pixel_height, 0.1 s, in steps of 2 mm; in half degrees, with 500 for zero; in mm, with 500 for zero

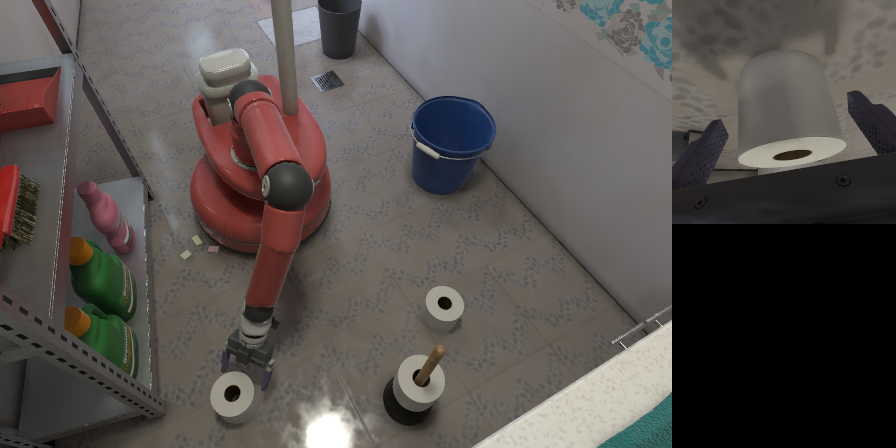R -226 1163 310, -22 82 -52, 92 0 -39, 110. Camera 1245, 1 82 57, 100 -1 0

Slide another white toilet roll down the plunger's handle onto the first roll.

R240383037500500500500
